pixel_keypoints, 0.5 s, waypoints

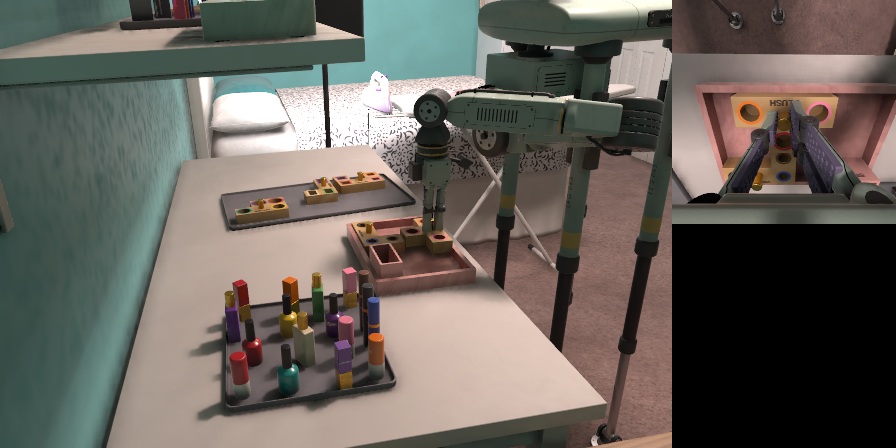R 206 -7 1199, 4 92 39, 18 38 -91, 15. Base. Camera 1344, -4 -92 -39

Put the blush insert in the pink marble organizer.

R594423504590497502595505507 B500500500
